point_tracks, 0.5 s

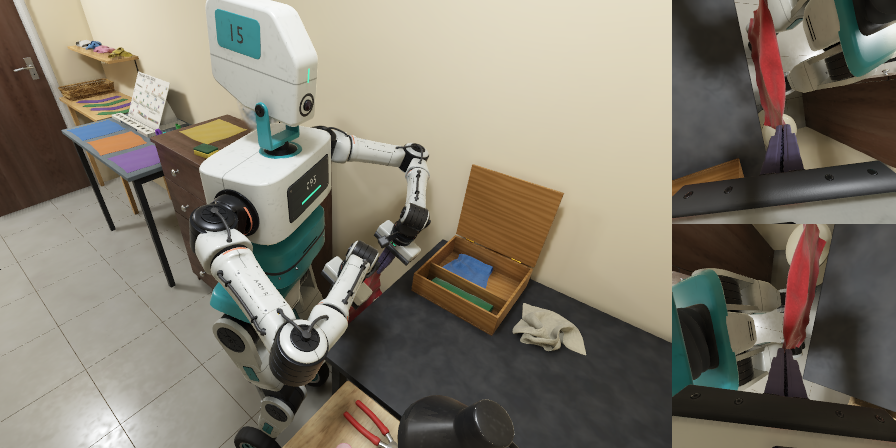R -14 233 1056, -29 61 74, 69 67 -29, 2. L 137 139 1190, -27 61 74, -68 -67 30, 2. Base. Camera 883, 0 -82 -58
0: (342.9, 285.6, 0.968)
1: (327.2, 303.9, 1.059)
2: (332.5, 309.7, 1.053)
10: (393.3, 245.5, 1.101)
11: (376.0, 264.8, 1.193)
12: (381.0, 269.6, 1.187)
base: (0.000, 0.000, 0.000)

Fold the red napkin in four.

0: (342.9, 285.7, 0.968)
1: (327.5, 304.3, 1.059)
2: (332.4, 309.6, 1.054)
10: (393.3, 245.7, 1.101)
11: (376.3, 265.2, 1.193)
12: (380.9, 269.7, 1.187)
